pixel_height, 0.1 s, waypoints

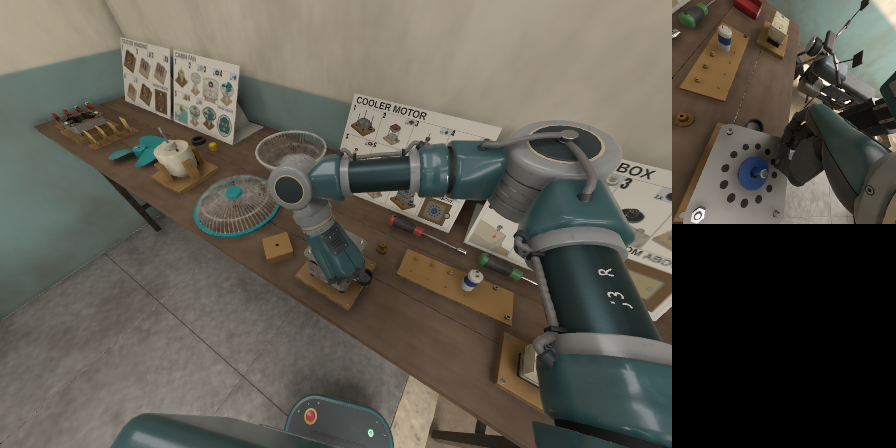R 14 439 245, -3 99 12, 68 11 -73, 0, tips 18 37 106, 20 55 108, 6 43 67, -10 40 60, -21 40 54. Base. Camera 554, 0 76 65, 100 0 0

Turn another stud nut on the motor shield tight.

R342269116t501509495i501490494m500500498r500500499l500500499 B500500500
